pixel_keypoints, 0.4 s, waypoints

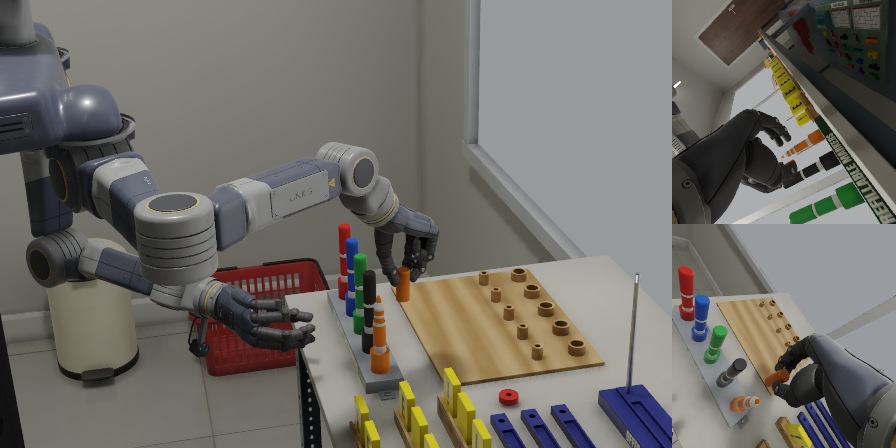R 101 75 1634, 5 91 41, 76 -30 57, 13, tips 15 31 124, 24 59 125, 6 59 125, -10 42 57, -22 41 52. L -48 157 1689, 100 -2 8, -8 -40 91, 33, tips 15 -23 124, 24 -70 125, 6 -71 125, -10 -40 66, -21 -39 59. Base. Camera 905, -4 -91 -41

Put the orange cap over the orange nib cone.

R540449484537563487548558481t501513496i499492497m500494498r500500500l500501499 L391653500467639499469661501t500500500i500500500m500500500r500500500l500500500 B500500500
